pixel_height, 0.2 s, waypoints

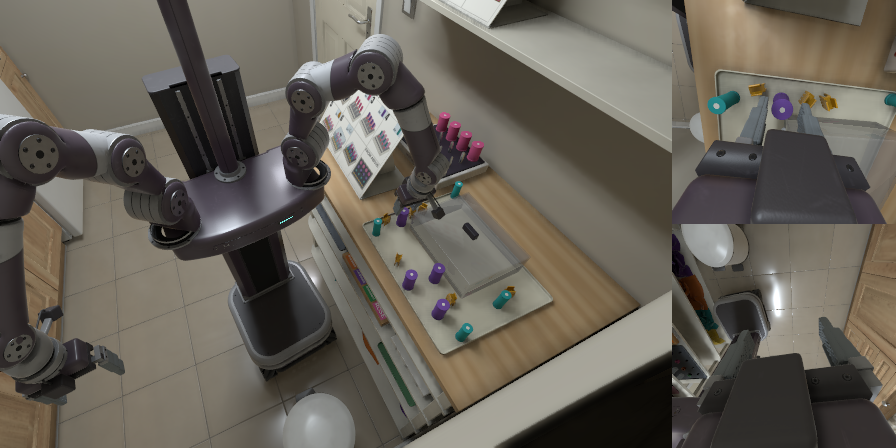R -481 698 159, 0 100 0, -86 0 -51, 94. L 205 760 657, -10 96 27, 94 0 35, 44. Base. Camera 840, 0 79 62, 100 0 0

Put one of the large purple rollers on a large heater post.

R089380142500500500500 L403210062500500500500
